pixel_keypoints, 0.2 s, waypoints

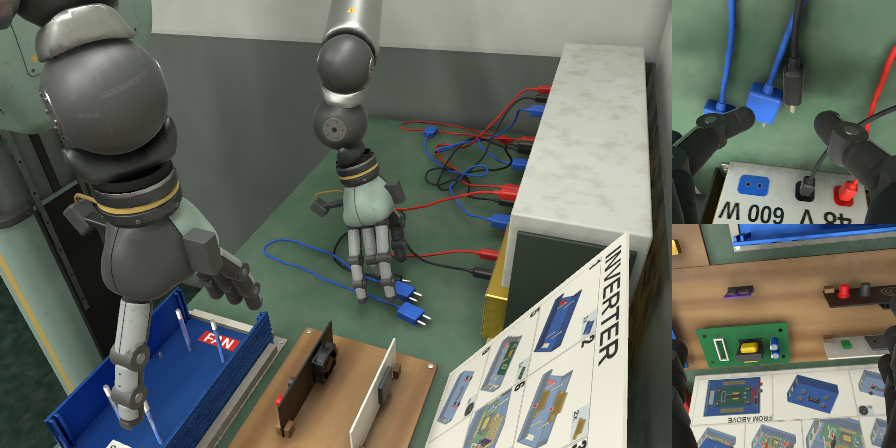R -133 107 483, 7 82 57, 42 -54 73, 126, tips 0 -75 145, 23 74 147, 0 74 147, -23 74 147. L 89 61 825, 35 86 36, 42 -49 77, 38, tips 0 29 145, 23 -79 145, 0 -27 146, -23 -78 145. Base. Camera 567, -7 -82 -57

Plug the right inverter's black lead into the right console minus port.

R317514501296769501397597501 L524440511557526512543559508t500500500i500483490m500500500r500483490 B500500500
